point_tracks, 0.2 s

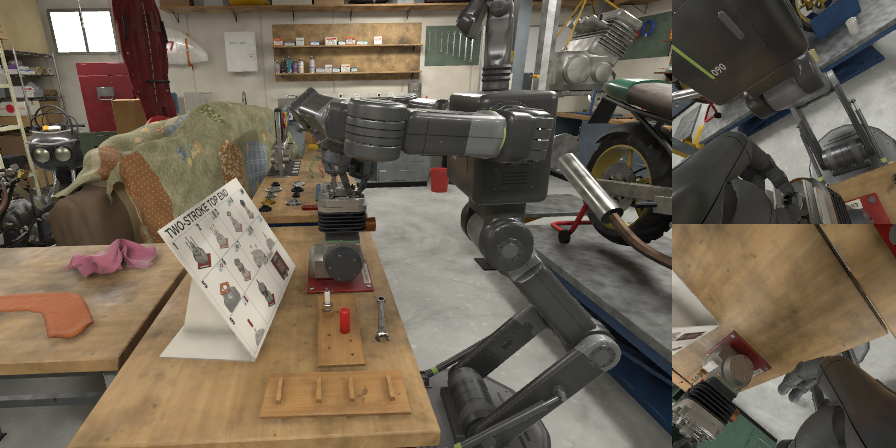R -9 -216 1344, 24 31 -92, 0 95 32, 66, tips 15 6 124, 24 87 125, 6 88 126, -10 40 66, -21 39 59. L 45 -84 994, 1 94 34, -96 10 -24, 1, tips 15 -36 124, 17 -58 126, 6 -45 63, -10 -43 56, -22 -42 51. Base. Camera 499, -2 -94 -33
0: (324.5, 152.6, 1.454)
1: (332.2, 145.0, 1.330)
2: (332.2, 170.9, 1.357)
3: (0.015, 0.006, 0.124)
4: (0.024, 0.087, 0.125)
5: (0.006, 0.088, 0.126)
6: (-0.010, 0.040, 0.066)
7: (-0.021, 0.039, 0.059)
10: (353.5, 139.4, 0.953)
11: (349.3, 189.1, 0.991)
12: (357.5, 188.4, 0.996)
13: (0.015, -0.036, 0.124)
14: (0.017, -0.058, 0.126)
15: (0.006, -0.045, 0.063)
16: (-0.010, -0.043, 0.056)
17: (-0.022, -0.042, 0.051)
base: (0.000, 0.000, 0.000)

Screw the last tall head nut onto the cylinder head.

0: (324.6, 152.5, 1.454)
1: (332.3, 144.9, 1.329)
2: (332.3, 170.8, 1.357)
3: (0.014, 0.006, 0.125)
5: (0.006, 0.088, 0.125)
6: (-0.010, 0.040, 0.065)
10: (353.7, 139.1, 0.953)
11: (349.6, 188.3, 0.995)
12: (357.5, 188.8, 0.990)
13: (0.017, -0.047, 0.121)
14: (0.018, -0.044, 0.121)
15: (0.006, -0.044, 0.063)
16: (-0.011, -0.042, 0.056)
17: (-0.021, -0.041, 0.052)
